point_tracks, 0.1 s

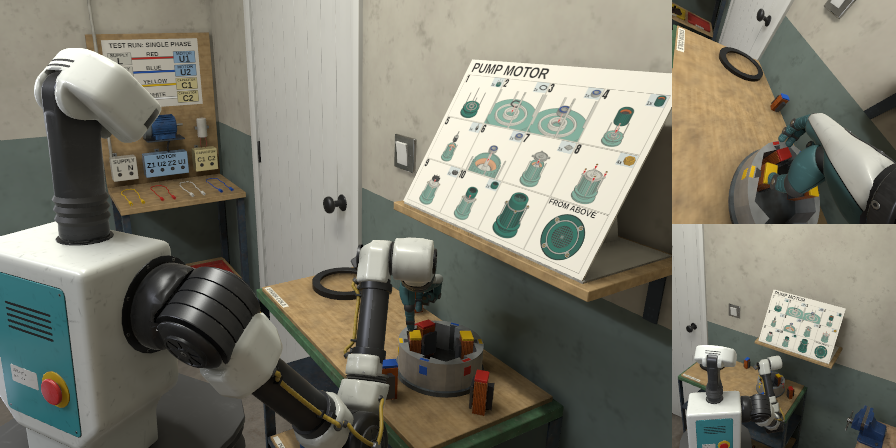R 156 184 1162, 6 88 46, 24 -46 85, 50, tips 15 14 124, 24 79 125, 7 79 125, -10 40 66, -21 39 60. Base. Camera 693, -1 -94 -33
0: (412.2, 263.4, 1.106)
1: (409.6, 324.2, 1.132)
2: (413.8, 303.6, 1.192)
3: (0.015, 0.014, 0.124)
4: (0.024, 0.079, 0.125)
5: (0.007, 0.079, 0.125)
6: (-0.010, 0.040, 0.066)
7: (-0.021, 0.039, 0.060)
base: (0.000, 0.000, 0.000)

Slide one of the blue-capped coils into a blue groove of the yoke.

0: (404.8, 269.2, 1.089)
1: (407.5, 329.9, 1.119)
2: (400.5, 307.7, 1.179)
3: (0.015, 0.015, 0.124)
7: (-0.021, 0.039, 0.059)
